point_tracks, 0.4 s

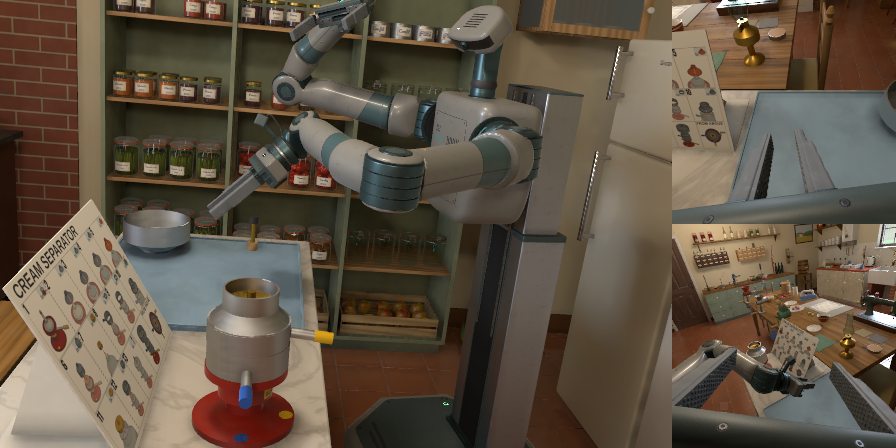R -37 -455 1549, -38 53 -76, -88 5 48, 128. L -253 -30 1401, -77 64 -3, -27 -29 92, 30. Base. Camera 601, 9 -96 -28
0: (338.5, 13.4, 1.640)
1: (347.1, 21.8, 1.514)
2: (292.2, 34.1, 1.584)
10: (258.9, 172.3, 1.404)
11: (213.8, 205.4, 1.424)
12: (216.4, 211.9, 1.378)
base: (0.000, 0.000, 0.000)

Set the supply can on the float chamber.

0: (338.4, 13.4, 1.641)
1: (347.0, 21.8, 1.514)
2: (292.2, 34.1, 1.585)
10: (245.7, 170.4, 1.508)
11: (205.4, 199.4, 1.542)
12: (204.0, 205.2, 1.494)
